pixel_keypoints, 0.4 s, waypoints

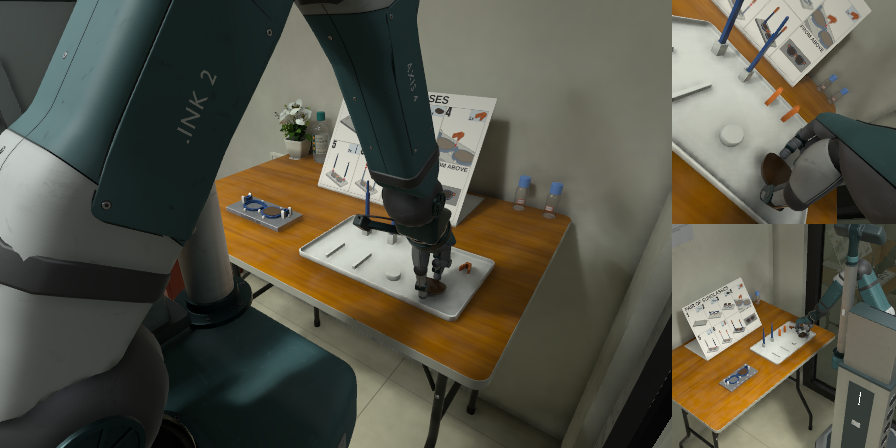R 165 101 665, 5 89 46, 61 -39 69, 27, tips 15 18 125, 15 76 126, 6 44 74. Base. Camera 433, -2 -88 -48

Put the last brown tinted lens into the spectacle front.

R597494500588593503597576497t500504500i501493500m500500499 B500500500
